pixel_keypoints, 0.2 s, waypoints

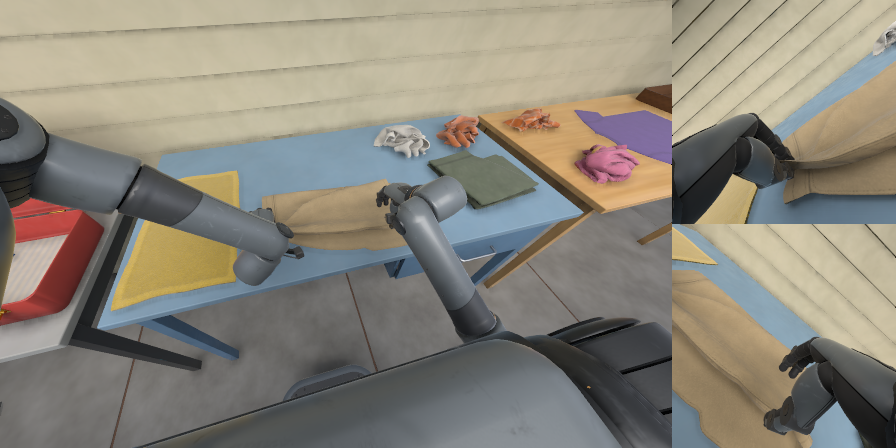R 147 -31 637, -3 51 86, -25 -84 49, 60, tips 17 9 124, 27 85 125, 6 85 124, -16 85 121. L -194 7 667, -12 16 98, 22 97 -13, 0, tips 16 -38 124, 24 -53 126, 6 -53 125, -13 -48 121. Base. Head -14 52. Camera 1390, 0 -62 -78

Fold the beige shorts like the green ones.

R562441500556502496544465503t500500500i500500500m500500500r500500500 L426491500t505468485i498520491m500509495r499499500 B500500500
